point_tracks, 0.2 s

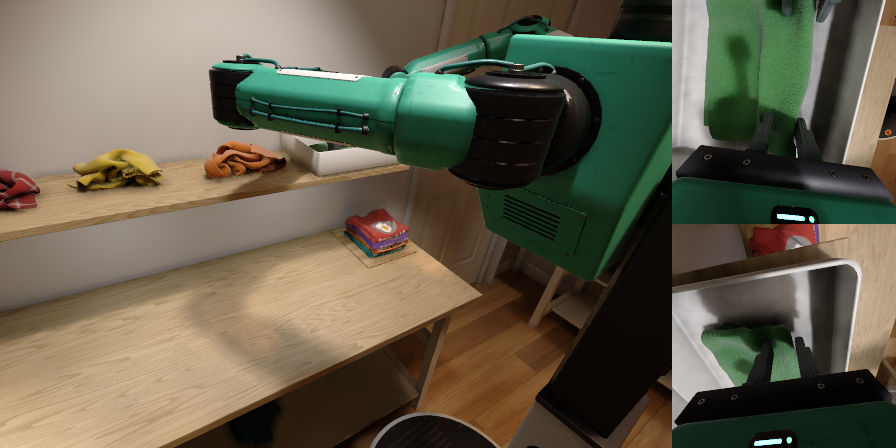R 120 -255 1098, -26 78 57, 50 61 -61, 30. L -3 -224 1033, 11 66 74, 49 62 -62, 30. Base. Camera 757, 7 -86 -51
0: (384.1, 109.3, 1.029)
1: (367.4, 141.5, 1.114)
2: (376.0, 148.7, 1.083)
10: (329.3, 115.1, 0.944)
11: (338.0, 154.3, 1.017)
12: (330.0, 146.3, 1.048)
base: (0.000, 0.000, 0.000)

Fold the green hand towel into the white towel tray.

0: (384.5, 108.8, 1.028)
1: (367.6, 141.1, 1.112)
2: (376.9, 148.6, 1.078)
10: (329.5, 115.0, 0.942)
11: (338.7, 154.6, 1.014)
12: (330.1, 146.4, 1.047)
